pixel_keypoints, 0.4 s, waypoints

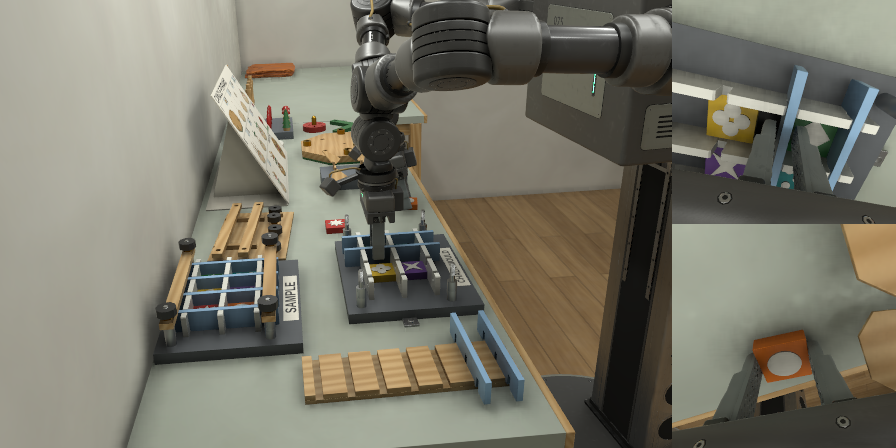R 159 -55 1473, 29 89 35, 9 -39 92, 43. L 74 46 1164, 4 92 39, -8 -39 92, 17. Base. Camera 1304, -4 -92 -39

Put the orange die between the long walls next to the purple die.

R553366472567449475568437470 L547414461546507463550520462 B500500500
